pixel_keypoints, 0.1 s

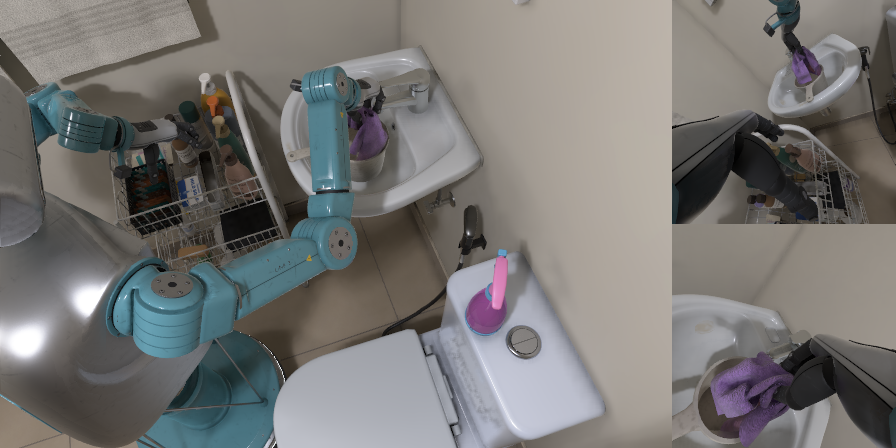R 62 -235 1154, 10 46 88, 68 -68 28, 9, tips 15 36 124, 23 59 127, 4 62 124. L -335 -132 1099, 10 47 88, -68 68 -29, 96, tips 15 12 123, 21 -106 124, 4 -106 125. Camera 1396, -10 -47 -88

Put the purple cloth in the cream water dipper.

R523301521524360520529352518t503529487i497476490m500494498 L317350500
